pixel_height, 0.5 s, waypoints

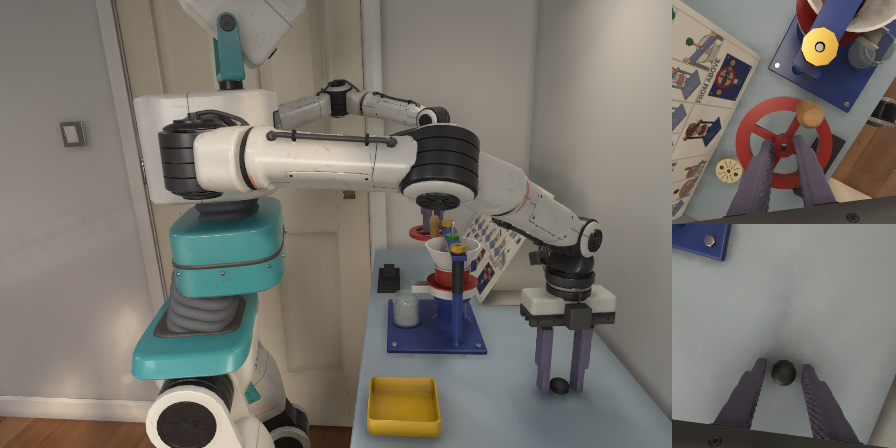R 348 479 643, 0 100 0, 100 0 -1, 44. L 226 319 1072, 0 100 0, -87 0 -49, 25. Base. Camera 495, -2 27 96, 100 6 0

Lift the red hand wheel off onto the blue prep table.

R558382016 L431267055500501500475
